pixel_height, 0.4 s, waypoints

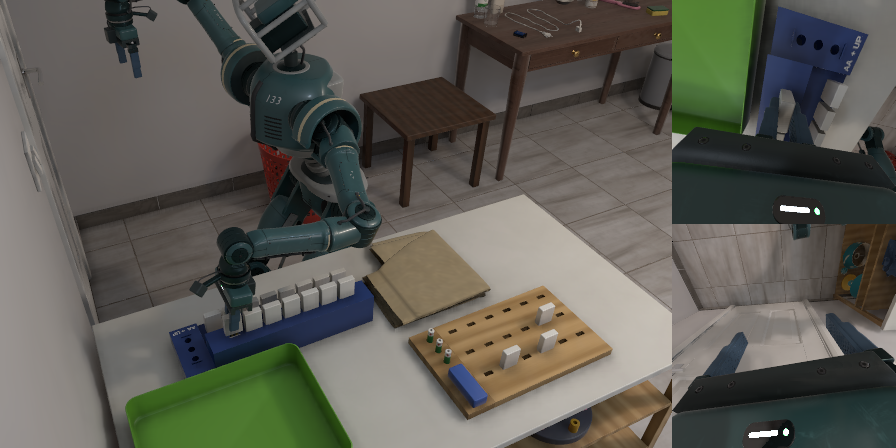R -575 724 1665, 0 100 0, 56 0 -83, 110. L -225 1016 966, -11 99 -6, -45 0 89, 15. Base. Camera 1141, 0 61 79, 100 0 0

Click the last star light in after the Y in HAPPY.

R129065417 L232328102500499499485 B500500500
